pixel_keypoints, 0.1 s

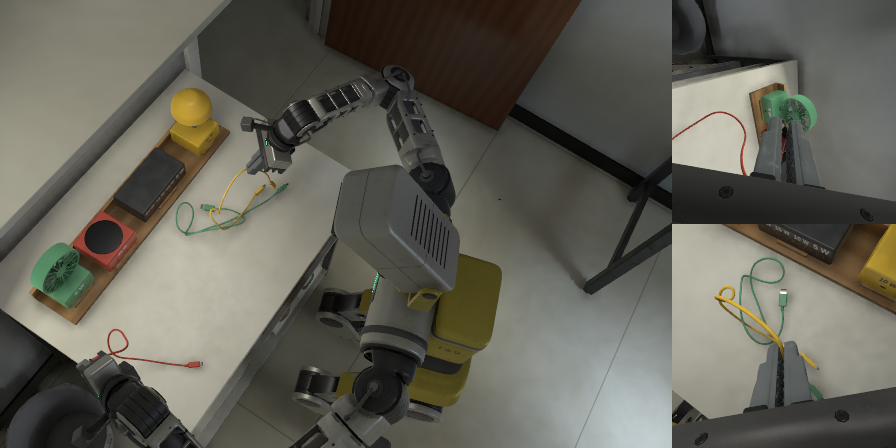R -191 -130 1500, -57 43 70, -21 -90 38, 3. L -440 257 1155, -69 -15 71, -30 -84 -46, 7. Base. Camera 1516, 12 -40 -91

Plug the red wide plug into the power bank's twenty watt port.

R436383481410433480408416482 L282749500249709501254721499 B500500500
